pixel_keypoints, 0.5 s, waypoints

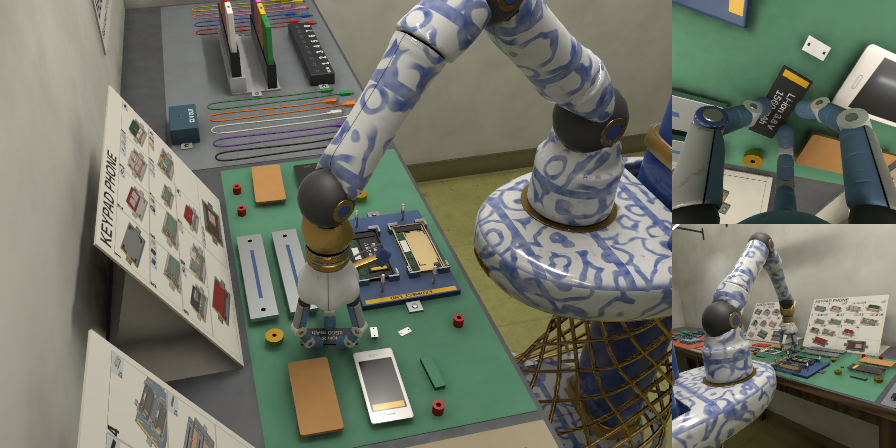R -10 164 1010, 1 78 62, 0 62 -78, 27, tips 0 -23 147, 17 12 145, -17 12 146. Base. Camera 768, -1 -79 -62

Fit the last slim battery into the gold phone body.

R491566494493644488493667500t500505498i498496499m502497499 B500500500
